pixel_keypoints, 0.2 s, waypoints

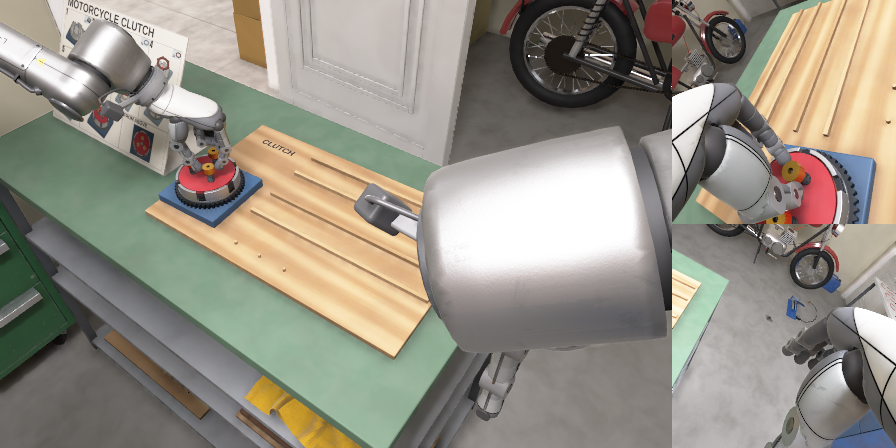R 150 94 405, 2 71 71, 76 -47 45, 104, tips 9 -10 133, 25 112 135, 7 113 135, -11 113 131. L -221 -103 909, 1 71 70, -99 12 -12, 9, tips 16 -33 133, 17 -69 135, 7 -48 68, -12 -47 60. Camera 659, -2 -71 -71

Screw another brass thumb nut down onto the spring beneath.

R743522500644755499739617499 L358320499364418491379402509t500502501i500500500m499503509r501503509
